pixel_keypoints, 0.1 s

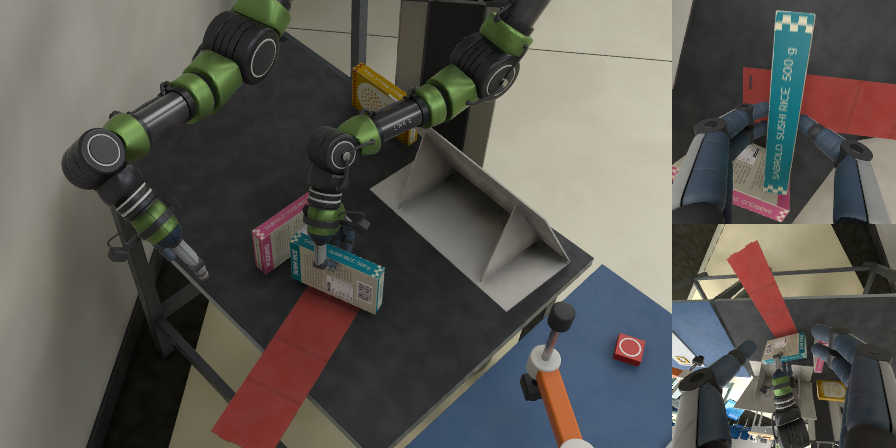R -241 59 1366, 28 54 79, -68 -47 56, 60, tips 0 -39 145, 12 38 146, -12 38 147. L 1 62 1616, 18 62 76, -46 74 -50, 26, tips 0 21 145, 12 -22 146, -12 -22 146. Base. Camera 1439, 0 -62 -78

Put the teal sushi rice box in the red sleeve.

R318493500367572499336534501t500500500i500500500m500500500 L488495506496561509503543504t500480492i500516494m500515495 B500500500
